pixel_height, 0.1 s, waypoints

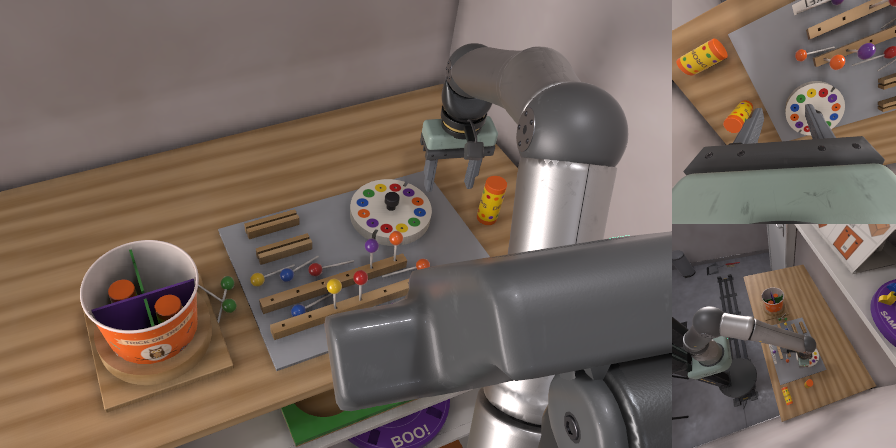R 216 787 822, 0 100 0, -99 0 -13, 60. Camera 944, 2 74 67, 100 -3 0

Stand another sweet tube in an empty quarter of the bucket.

R496170137500527499500
